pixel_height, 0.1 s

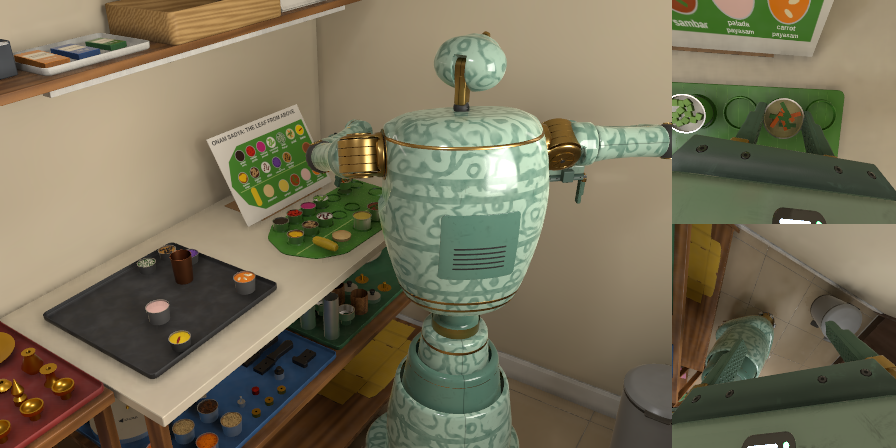R 647 902 1790, 0 100 0, 100 0 8, 110. L 1 947 2068, -24 93 26, 75 0 66, 49. Base. Camera 994, -1 47 88, 100 3 0

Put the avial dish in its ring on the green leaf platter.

R557199092 L343184032500500500490
